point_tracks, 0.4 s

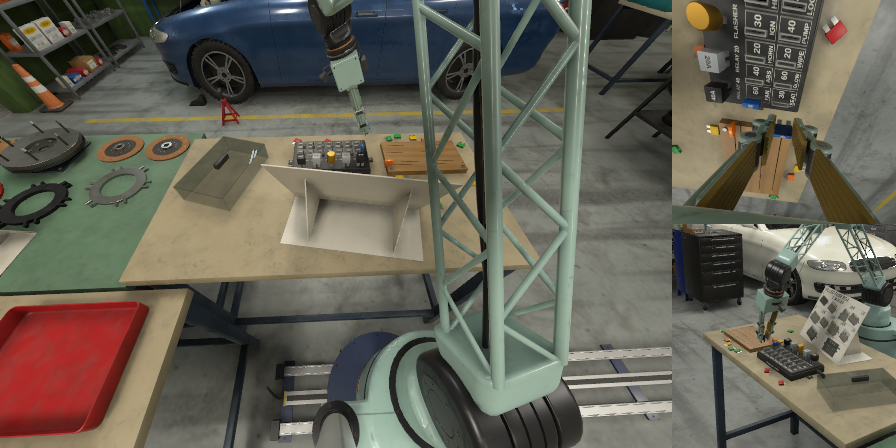R 101 -370 834, 35 53 77, -6 -81 58, 28. Camera 583, 0 -58 -82
0: (353.0, 91.8, 0.741)
1: (363.0, 127.2, 0.820)
2: (361.3, 120.0, 0.848)

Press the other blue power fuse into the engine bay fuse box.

0: (326.9, 101.4, 0.752)
1: (346.8, 130.8, 0.822)
2: (346.0, 124.8, 0.845)
